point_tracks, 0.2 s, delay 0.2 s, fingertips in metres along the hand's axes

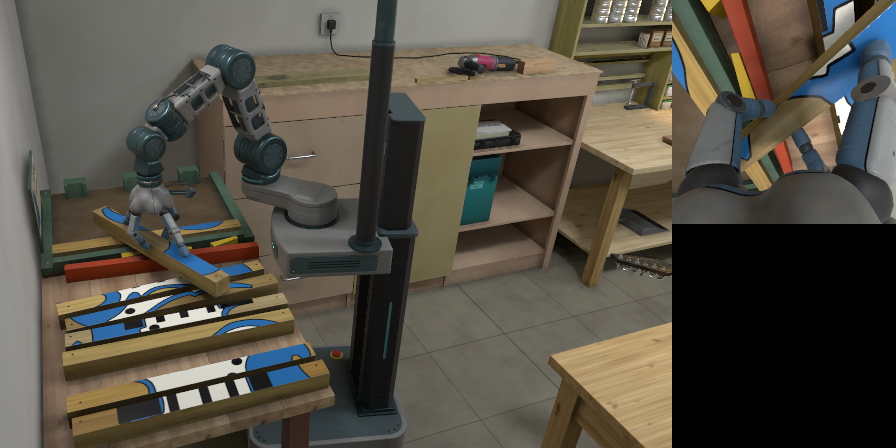R -461 40 1584, -6 87 48, -62 35 -70, 38, tips 0 -28 156, 116 0 145, 0 29 156, -116 0 145. Base. Camera 1770, 6 -87 -49
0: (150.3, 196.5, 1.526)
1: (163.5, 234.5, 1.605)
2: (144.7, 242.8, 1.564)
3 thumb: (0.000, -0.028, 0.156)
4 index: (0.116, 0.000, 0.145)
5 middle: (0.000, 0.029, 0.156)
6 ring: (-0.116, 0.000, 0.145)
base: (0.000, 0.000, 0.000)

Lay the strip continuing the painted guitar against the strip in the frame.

0: (145.1, 181.2, 1.598)
1: (152.3, 218.0, 1.675)
2: (145.3, 225.6, 1.638)
3 thumb: (0.000, -0.006, 0.145)
4 index: (0.109, 0.000, 0.150)
5 middle: (0.000, -0.007, 0.134)
6 ring: (-0.109, 0.000, 0.150)
